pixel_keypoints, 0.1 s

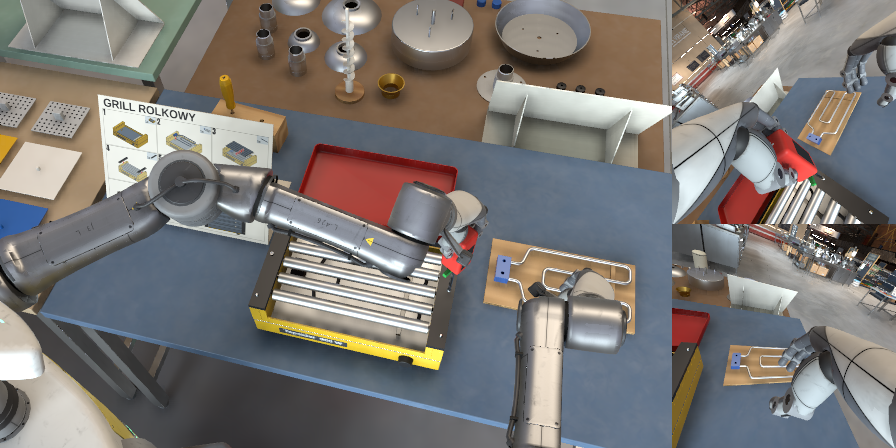R 397 141 1117, -15 38 91, 68 -63 37, 49, tips 13 18 134, 25 83 135, 6 84 135, -11 84 131. L 220 34 1120, 5 54 84, -70 61 -36, 36, tips 14 -24 134, 25 -76 135, 7 -76 135, -11 -47 60. Base. Camera 1280, -4 -54 -84

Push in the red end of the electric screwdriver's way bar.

R756587501711634502730598500t500500500m500500500r500500500 L631467496615535499629514494t501463487i498518495m499518493r500501500 B500500500
